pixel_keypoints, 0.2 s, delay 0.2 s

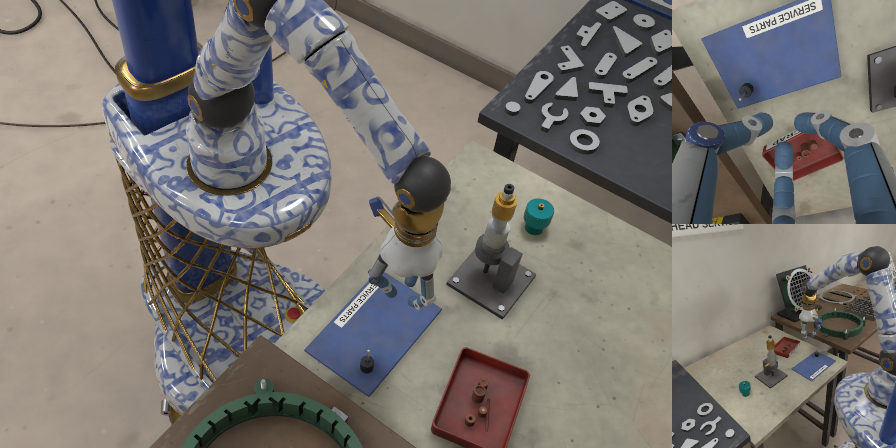R 109 103 1253, -2 62 79, 100 -4 6, 24, tips 0 -20 146, 17 10 146, -18 10 146. Base. Camera 1213, 2 -62 -78

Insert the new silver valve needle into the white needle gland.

R543590513527656511551650513t500501500i500500500m500500500 B500500500
